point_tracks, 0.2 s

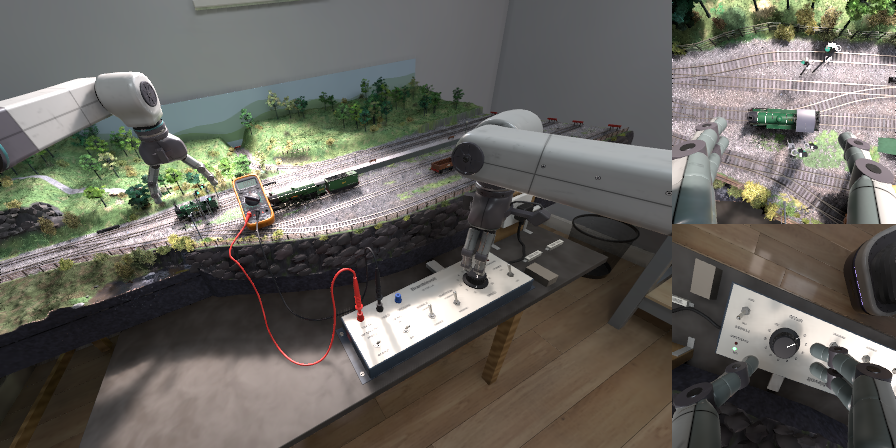R 293 65 514, 15 83 54, -65 49 -58, 55, tips 0 -36 146, 12 36 147, -12 36 147. L -399 -96 672, 2 67 74, 91 -33 27, 123, tips 0 70 147, 12 -70 148, -12 -70 148. Camera 1237, -14 -83 -54
0: (490.2, 203.4, 0.450)
1: (485.3, 244.9, 0.536)
2: (473.1, 265.8, 0.492)
3: (0.000, -0.036, 0.146)
4: (0.012, 0.036, 0.147)
5: (-0.012, 0.036, 0.147)
10: (160.6, 146.2, 0.583)
11: (212.7, 179.2, 0.691)
12: (155.0, 194.8, 0.653)
13: (0.000, 0.070, 0.147)
14: (0.012, -0.070, 0.148)
15: (-0.012, -0.070, 0.148)

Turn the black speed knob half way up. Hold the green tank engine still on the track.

0: (486.9, 216.7, 0.465)
1: (481.8, 256.2, 0.549)
2: (471.4, 274.6, 0.511)
3: (0.000, -0.030, 0.145)
4: (0.012, 0.030, 0.146)
5: (-0.012, 0.030, 0.146)
10: (168.4, 158.4, 0.610)
11: (215.2, 189.3, 0.715)
12: (165.1, 203.5, 0.680)
13: (0.000, 0.062, 0.149)
14: (0.012, -0.064, 0.150)
15: (-0.012, -0.064, 0.150)
